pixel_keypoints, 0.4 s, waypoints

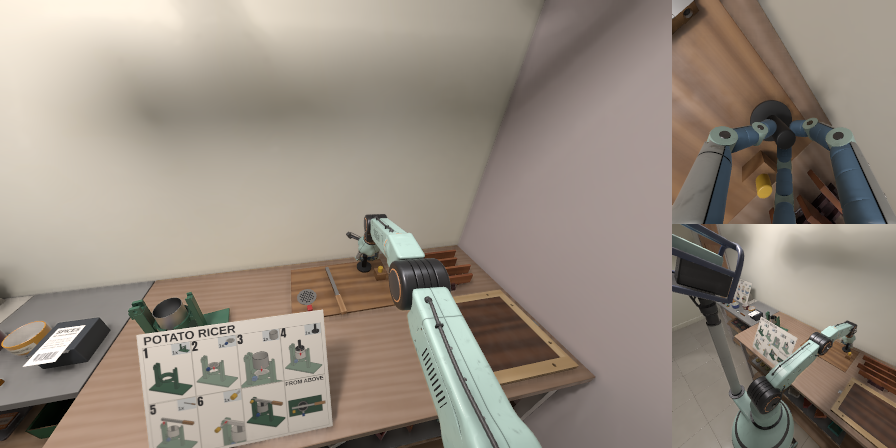R 130 145 1000, -4 57 82, 82 -45 35, 18, tips 0 -18 146, 14 8 146, -14 9 146. Base. Camera 731, 0 -85 -53

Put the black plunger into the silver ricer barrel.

R533515468527538474531535469t500508496i489494494m513493494 B500500500
